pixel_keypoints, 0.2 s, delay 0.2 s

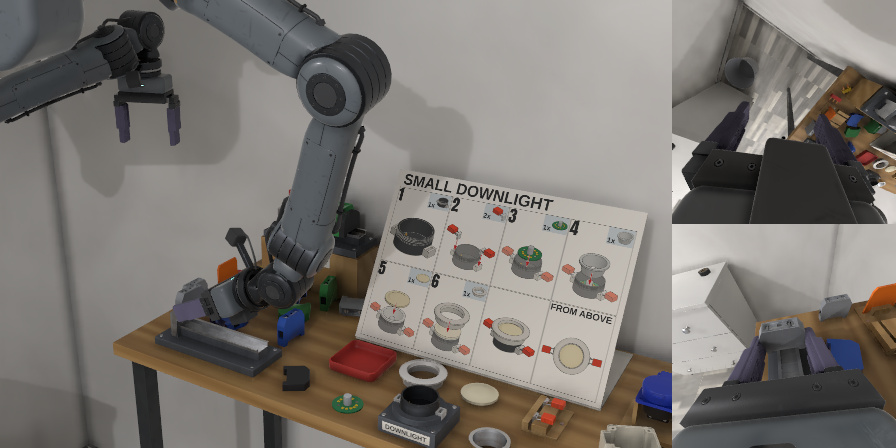R -235 135 1417, -76 24 60, 54 -29 79, 55. L -367 -172 1672, 0 93 36, 98 7 -19, 94. Base. Camera 707, 0 -93 -36

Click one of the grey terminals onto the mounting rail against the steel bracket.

R408604503345636505371613500 L309279500 B500500500
